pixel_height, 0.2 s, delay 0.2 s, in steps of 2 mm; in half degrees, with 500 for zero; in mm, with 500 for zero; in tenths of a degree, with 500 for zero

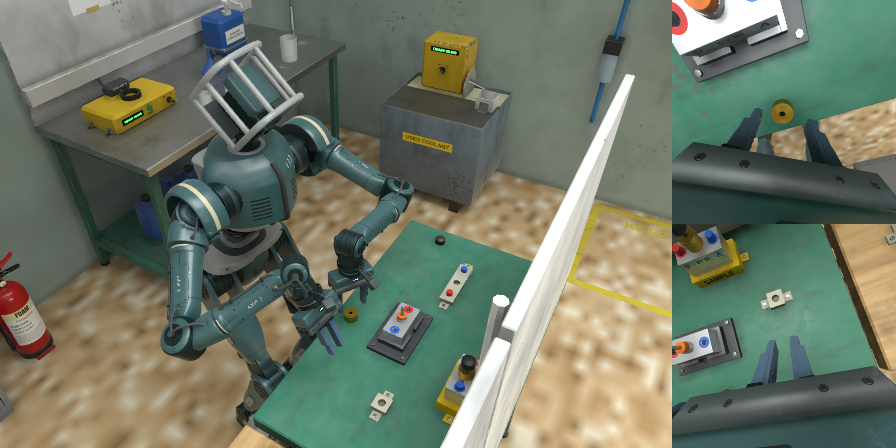R -31 1012 808, 39 87 -30, -61 0 -79, 18. L 11 1089 1010, 0 100 -1, -89 0 -45, 60. Base. Camera 2007, -2 63 78, 100 3 0

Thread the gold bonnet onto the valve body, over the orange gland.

R334344498 L350306451501500501500 B500500500
